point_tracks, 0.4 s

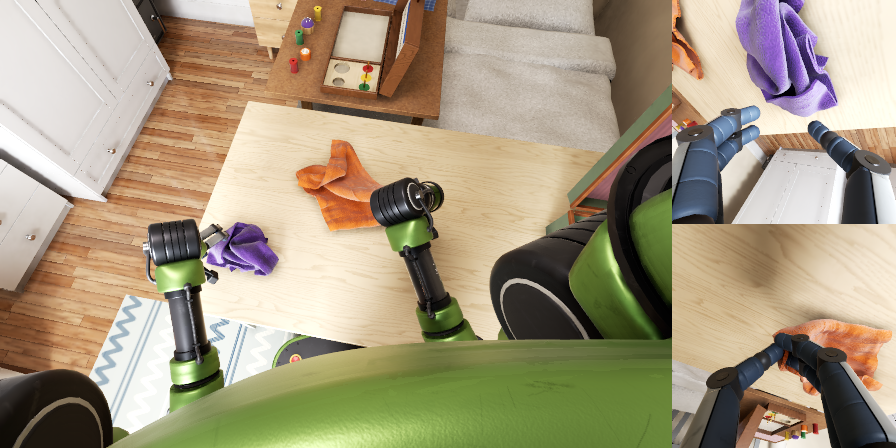R 185 -35 790, 5 13 99, -93 37 -1, 0, tips 0 -8 145, 12 -1 146, -12 5 147. L -304 51 784, 9 -13 99, -69 71 16, 50, tips 0 34 145, 12 -33 147, -12 -33 147. Base. Head -15 66. Camera 850, 0 -41 -91
0: (420.7, 198.8, 0.672)
1: (413.9, 207.3, 0.790)
2: (406.3, 210.3, 0.790)
3: (0.000, -0.008, 0.145)
4: (0.012, -0.001, 0.146)
5: (-0.012, 0.005, 0.147)
10: (182.7, 255.3, 0.665)
11: (201.2, 253.8, 0.789)
12: (219.3, 233.8, 0.778)
13: (0.000, 0.034, 0.145)
14: (0.012, -0.033, 0.147)
15: (-0.012, -0.033, 0.147)
base: (0.000, 0.000, 0.000)
head: (-0.261, 1.152)

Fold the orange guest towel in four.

0: (428.2, 208.8, 0.681)
1: (420.3, 216.7, 0.800)
2: (412.8, 219.5, 0.800)
3: (0.000, 0.020, 0.127)
4: (0.012, -0.022, 0.133)
5: (-0.012, -0.019, 0.134)
10: (216.5, 241.9, 0.676)
11: (230.4, 241.2, 0.800)
12: (253.2, 227.5, 0.787)
